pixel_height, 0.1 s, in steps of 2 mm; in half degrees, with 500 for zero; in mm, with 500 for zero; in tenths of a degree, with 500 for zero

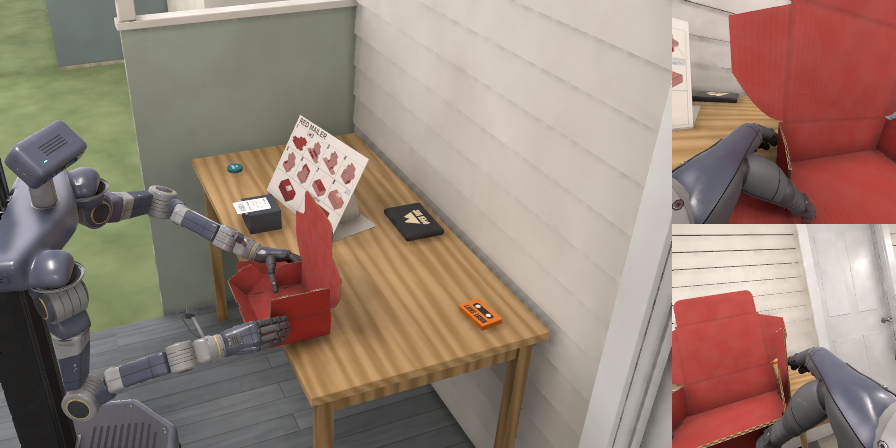R -178 1222 1477, 51 42 75, 81 -53 -26, 96, tips 17 -15 122, 21 106 124, 4 106 125, -13 107 121, -28 104 102. L -127 1281 1755, 47 64 -61, -88 28 -39, 94, tips 25 8 123, 21 -96 126, 4 -106 125, -13 -107 122, -28 -104 103. Base. Camera 2085, 0 52 85, 100 0 0

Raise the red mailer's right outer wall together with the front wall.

R264331428508509505500t499502501i501503499m500500500r500500500l500500500 L291282399501500499497t488500499i500506501m500500500l500498500 B500500500
